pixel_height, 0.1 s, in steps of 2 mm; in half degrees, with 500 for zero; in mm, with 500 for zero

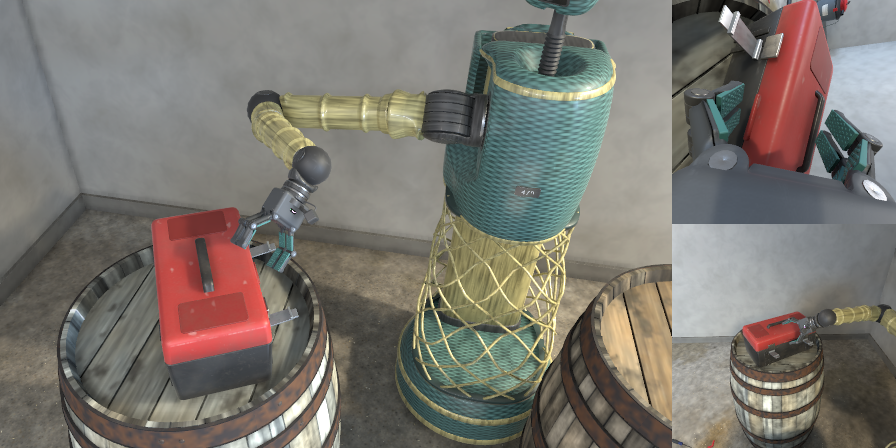R -156 850 960, -49 56 -67, -62 -76 -19, 100. Camera 1894, 1 62 78, 100 -1 0

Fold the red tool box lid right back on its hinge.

R256255521
